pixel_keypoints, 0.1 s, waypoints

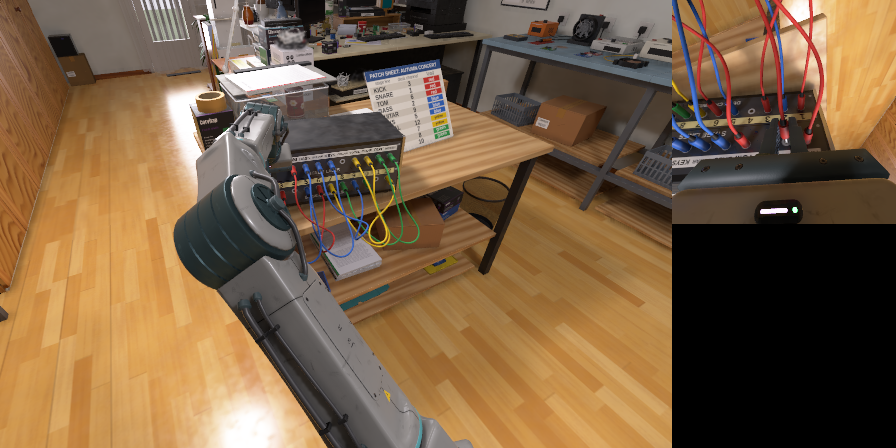R -171 -110 834, -14 37 92, -96 17 -21, 13. Base. Head -11 39. Camera 1316, 0 -78 -63

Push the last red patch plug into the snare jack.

R429390514435430509427431512 B500500500 E495502
